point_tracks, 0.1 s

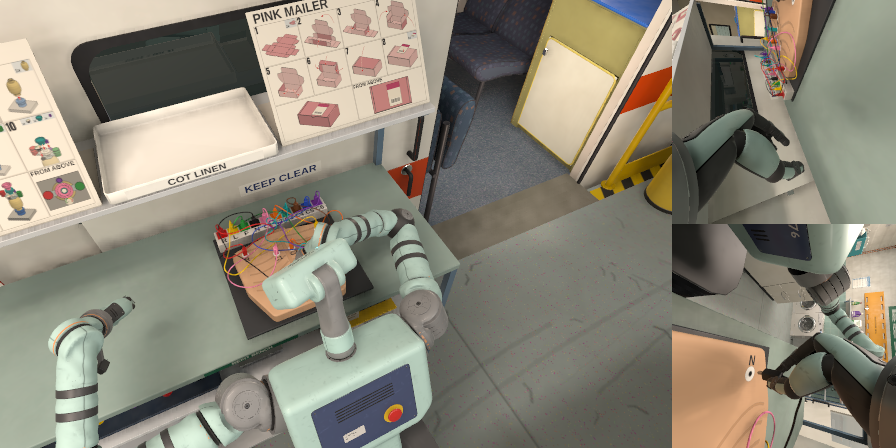R -144 179 1160, -53 37 77, -39 70 -60, 2, tips 15 29 105, 13 49 106, 6 38 52. L -518 204 1040, -52 15 84, -64 59 -49, 16, tips 13 -19 105, 13 -59 105, 5 -36 62. Base. Camera 1096, -2 -65 -76
0: (301.5, 278.3, 1.068)
1: (282.2, 287.5, 1.167)
2: (278.3, 294.1, 1.153)
3: (0.015, 0.029, 0.105)
4: (0.013, 0.049, 0.106)
5: (0.006, 0.038, 0.052)
10: (121.5, 310.5, 0.938)
11: (109.2, 314.8, 1.031)
12: (122.8, 304.1, 1.049)
13: (0.013, -0.019, 0.105)
14: (0.013, -0.059, 0.105)
15: (0.005, -0.036, 0.062)
base: (0.000, 0.000, 0.000)

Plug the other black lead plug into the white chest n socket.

0: (301.5, 278.0, 1.068)
1: (282.0, 287.6, 1.166)
2: (278.5, 293.6, 1.154)
3: (0.014, 0.040, 0.101)
4: (0.015, 0.036, 0.102)
10: (121.4, 310.6, 0.938)
11: (109.2, 314.8, 1.031)
12: (122.8, 304.2, 1.048)
13: (0.013, -0.018, 0.105)
15: (0.005, -0.037, 0.062)
